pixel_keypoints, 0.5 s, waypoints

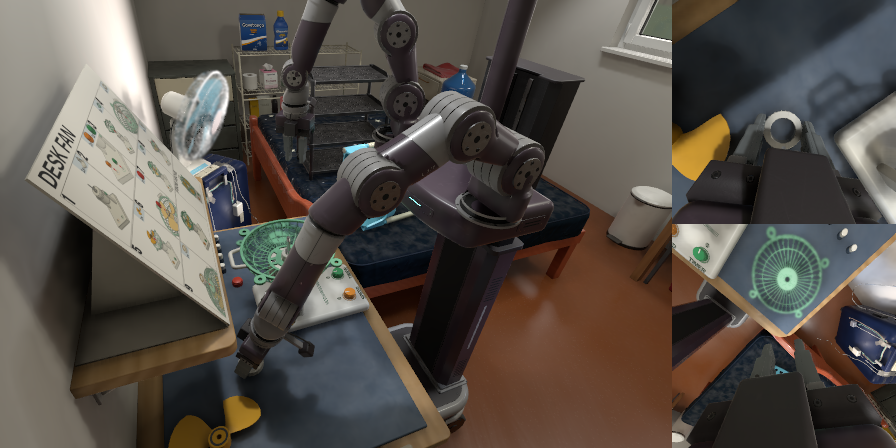R -114 -191 1063, -5 81 59, -97 -19 16, 30. L -186 293 810, -39 65 65, 38 -53 76, 51. Base. Camera 754, 6 -81 -58

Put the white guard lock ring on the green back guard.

R459337500 L447598335443639349427677349 B500500500
